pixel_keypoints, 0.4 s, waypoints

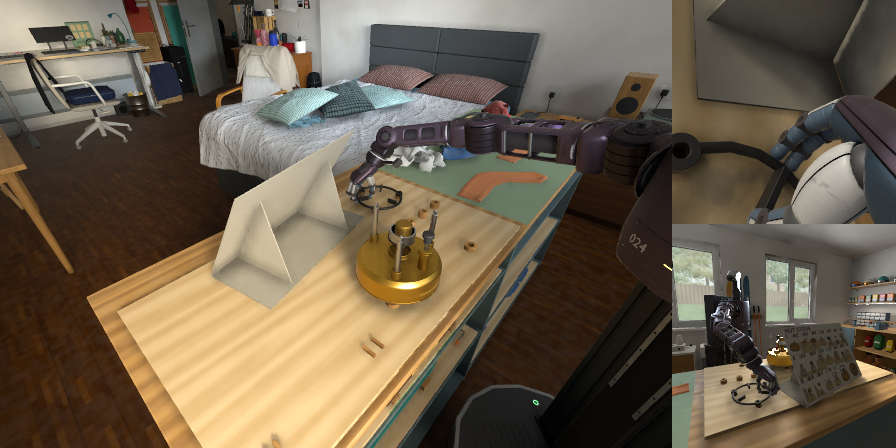R 85 -85 1055, 9 80 59, -95 24 -17, 37, tips 13 14 104, 20 63 105, 5 63 105, -8 34 55, -18 33 50. Base. Camera 573, -1 -82 -58

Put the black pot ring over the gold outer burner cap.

R524405495532454494519458496t501516497i499492499m500491498r500500497l500500497 B500500500
